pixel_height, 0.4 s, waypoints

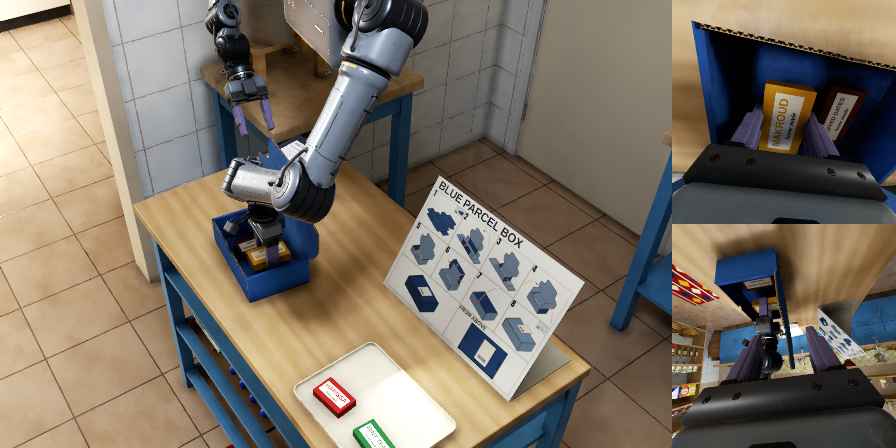R -198 1019 1546, 29 71 -64, 90 3 44, 60. L -169 1227 1309, 1 100 -1, -45 1 89, 54. Base. Camera 1282, 0 65 76, 100 0 0

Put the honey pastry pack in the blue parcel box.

R256127263 L267265018501500501490 B500500500
